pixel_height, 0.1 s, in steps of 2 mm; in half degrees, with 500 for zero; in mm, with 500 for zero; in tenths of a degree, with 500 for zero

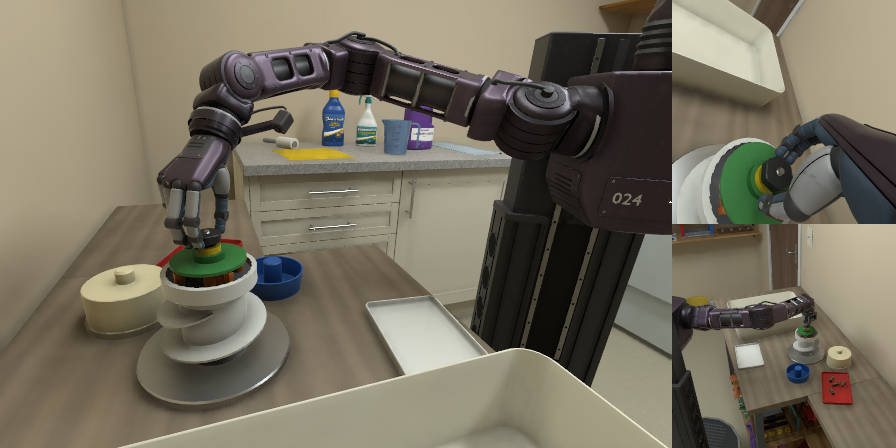R -154 162 402, 1 100 1, -29 1 -96, 39, tips 12 13 104, 20 65 105, 6 65 105, -8 34 55, -18 33 50. Base. Camera 1139, 1 34 94, 100 -4 0

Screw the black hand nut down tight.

R205231489499447501501t500499500i500500501m499501501l500500500 B500500500
